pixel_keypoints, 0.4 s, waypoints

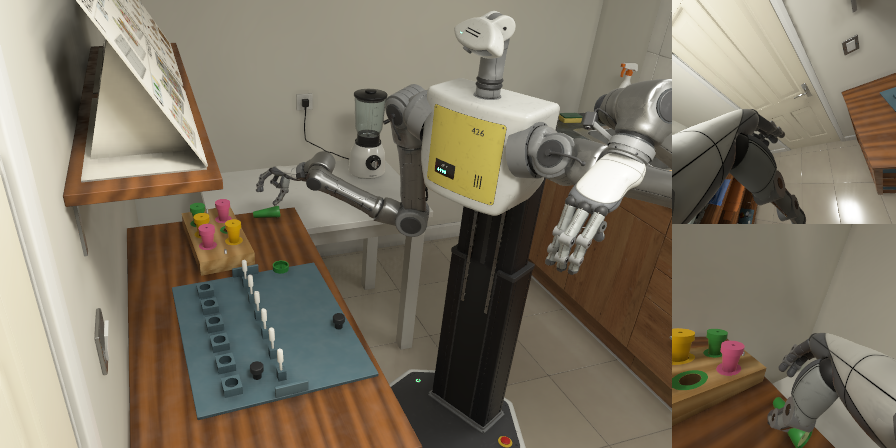R -234 -100 2034, -52 77 36, -70 -63 35, 59, tips 12 14 134, 25 88 136, 7 89 135, -11 43 72. L 375 33 921, -2 87 50, 73 -32 60, 104, tips 9 10 133, 25 -112 135, 7 -113 135, -11 -113 131. Base. Camera 1901, 2 -87 -49

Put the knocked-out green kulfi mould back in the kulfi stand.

R464417523447466511440443527t500500500i500500500m500500500r500500500 L756426500 B500500500
